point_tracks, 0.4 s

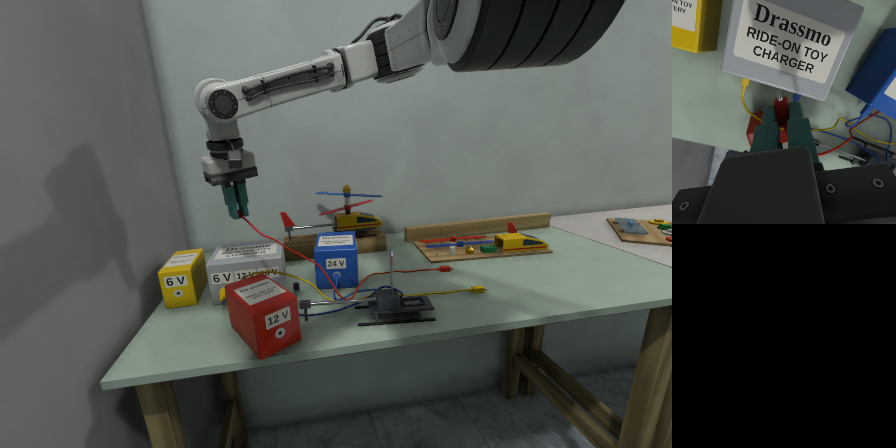R -211 -28 685, 5 90 44, 79 -30 53, 12. Base. Camera 369, -6 -96 -28
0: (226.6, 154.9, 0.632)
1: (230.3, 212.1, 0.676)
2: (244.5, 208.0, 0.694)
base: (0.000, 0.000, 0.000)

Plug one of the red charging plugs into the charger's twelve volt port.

0: (202.1, 196.6, 0.628)
1: (208.0, 253.2, 0.663)
2: (218.0, 251.9, 0.666)
